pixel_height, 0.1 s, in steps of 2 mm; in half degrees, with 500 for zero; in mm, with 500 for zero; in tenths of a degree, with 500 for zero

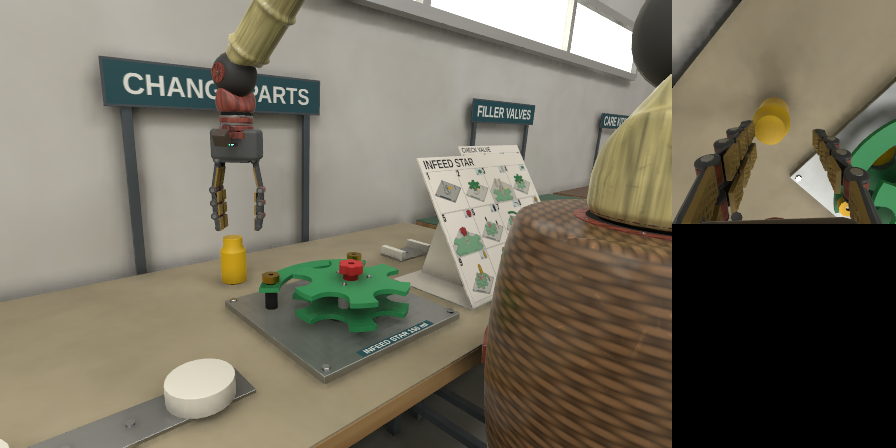R -193 188 797, 0 100 0, 100 0 -7, 62. Base. Camera 1140, 1 23 97, 100 -2 0

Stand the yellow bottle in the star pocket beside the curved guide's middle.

R237220476 B500500500
